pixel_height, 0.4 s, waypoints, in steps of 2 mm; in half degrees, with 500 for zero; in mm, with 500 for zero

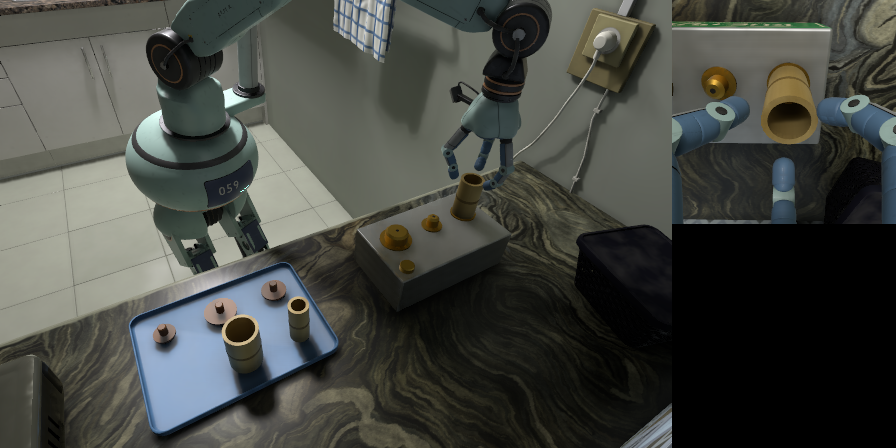R 267 413 613, -1 100 0, 100 1 0, 54, tips 0 -36 146, 30 18 146, -30 17 146. Camera 1453, 2 67 75, 100 -3 0

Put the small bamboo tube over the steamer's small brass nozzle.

R414199522500500500501t500500500i501501500m499500500
